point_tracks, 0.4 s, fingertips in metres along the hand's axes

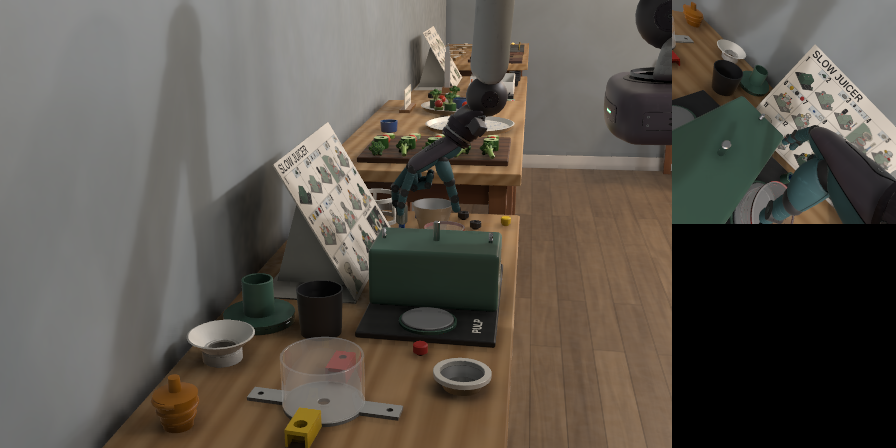R 178 -33 1551, 5 95 30, -100 3 7, 93, tips 15 -7 124, 24 101 125, 6 101 125, -10 41 65, -21 39 60. Base. Camera 603, -3 -95 -30
0: (425.8, 144.9, 1.514)
1: (456.4, 204.7, 1.547)
2: (397.6, 206.7, 1.554)
3 thumb: (0.015, -0.007, 0.124)
4 index: (0.024, 0.101, 0.125)
5 middle: (0.006, 0.101, 0.125)
6 ring: (-0.010, 0.041, 0.065)
7 little: (-0.021, 0.039, 0.060)
base: (0.000, 0.000, 0.000)

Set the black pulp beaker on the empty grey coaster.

0: (387.7, 147.9, 1.433)
1: (420.1, 210.7, 1.469)
2: (358.2, 213.3, 1.470)
5 middle: (0.006, 0.102, 0.125)
6 ring: (-0.010, 0.041, 0.066)
